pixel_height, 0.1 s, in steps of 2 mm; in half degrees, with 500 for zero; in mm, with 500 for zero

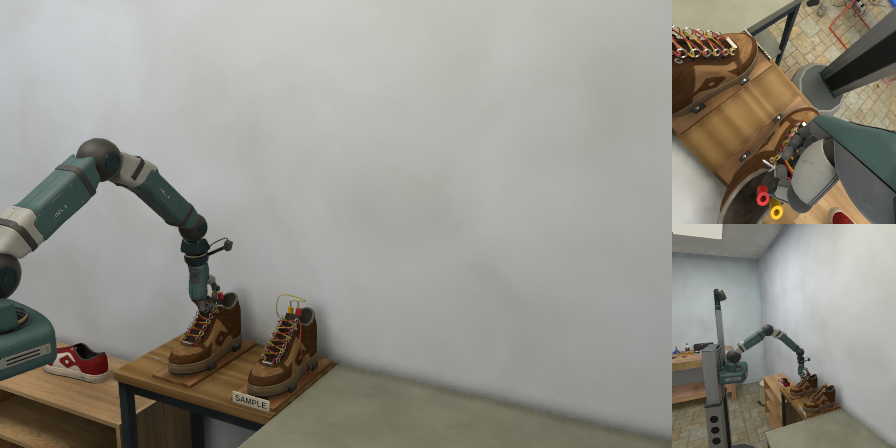R -340 701 1834, 28 74 61, -29 67 -68, 4, tips 18 33 106, 18 61 108, 6 43 74. Camera 876, 0 25 97, 100 0 0

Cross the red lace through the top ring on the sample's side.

R216301088480502513501t500499500i500500500m500500500
